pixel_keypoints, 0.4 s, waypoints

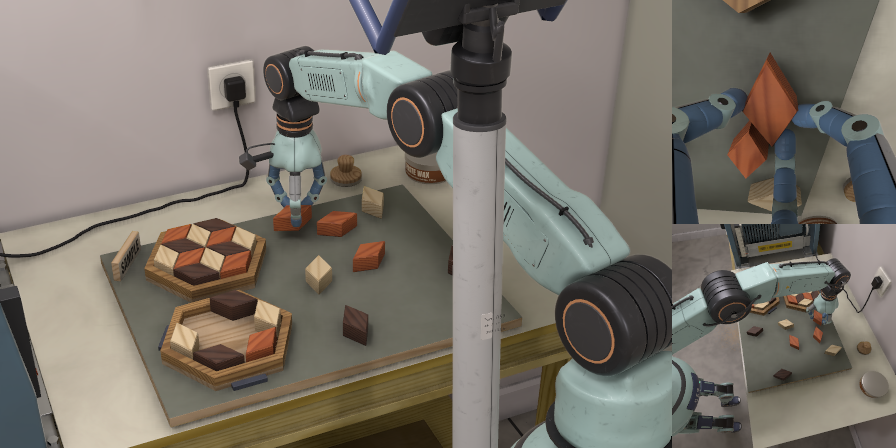R -67 -31 1923, 0 84 55, -1 -55 84, 31, tips 0 -40 146, 13 8 146, -13 9 146. Base. Camera 1111, -1 -83 -55

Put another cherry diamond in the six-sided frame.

R433383458436487463434469457t500508498i498495498m502495499 B500500500
